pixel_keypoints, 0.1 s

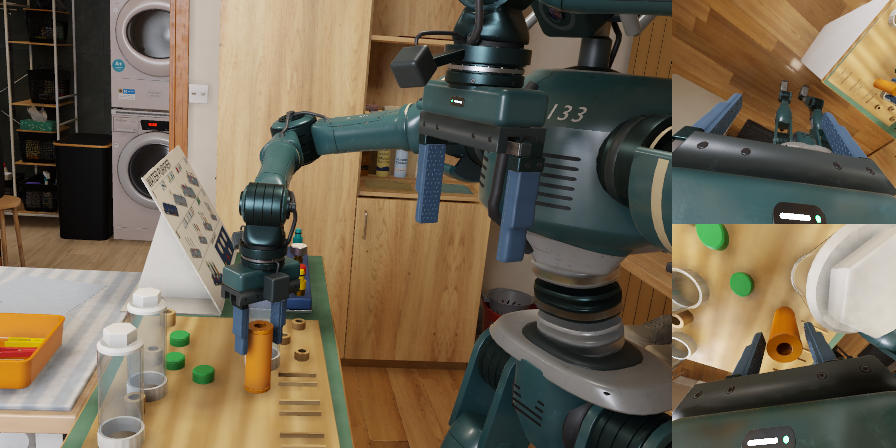R -116 174 996, -7 96 26, 72 -13 68, 55. L 113 2 577, -7 96 25, -43 -26 86, 110. Base. Camera 515, 7 -96 -25

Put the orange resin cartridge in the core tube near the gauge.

R426558500408678507437665493 B500500500
